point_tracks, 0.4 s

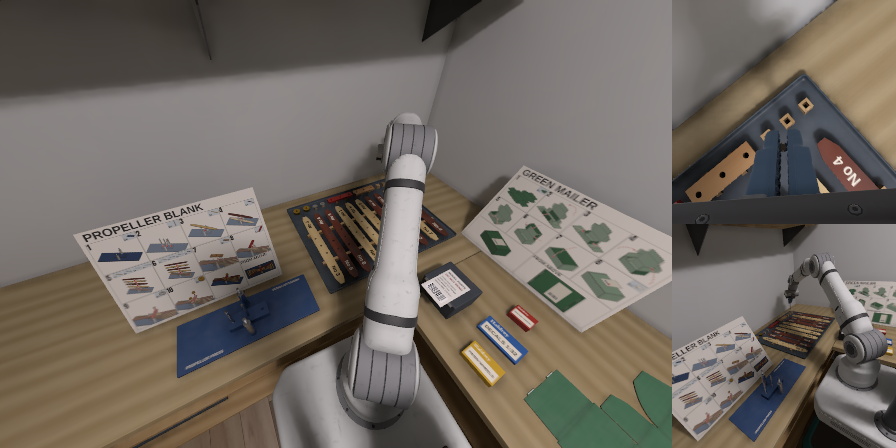R 226 -257 984, 7 25 96, 99 11 -10, 5. Base. Camera 660, 0 -70 -71
0: (391.1, 148.8, 0.868)
1: (383.5, 164.2, 0.985)
2: (389.4, 164.7, 0.983)
base: (0.000, 0.000, 0.000)

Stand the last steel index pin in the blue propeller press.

0: (372.8, 161.0, 0.800)
1: (370.1, 176.4, 0.916)
2: (375.0, 177.3, 0.912)
